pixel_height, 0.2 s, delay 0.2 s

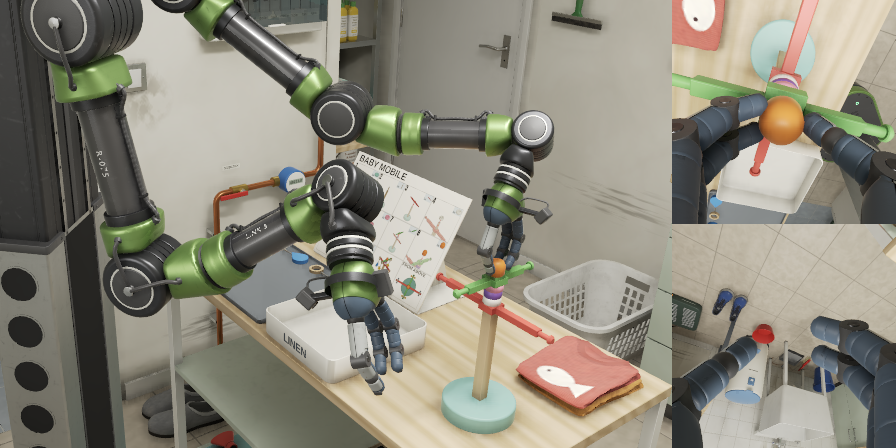R 79 588 873, 33 93 -19, 32 9 94, 38, tips 0 -28 145, 12 27 147, -12 27 146. L 311 638 1301, 0 100 0, -66 0 -75, 25, tips 0 21 145, 12 -20 146, -12 -21 146. Base. Camera 964, 1 40 92, 100 -3 0

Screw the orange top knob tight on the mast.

R381370377500500500499t500500500i500499500m500500500 L496262326501392500504t500502500i500497500m500497500 B500500500
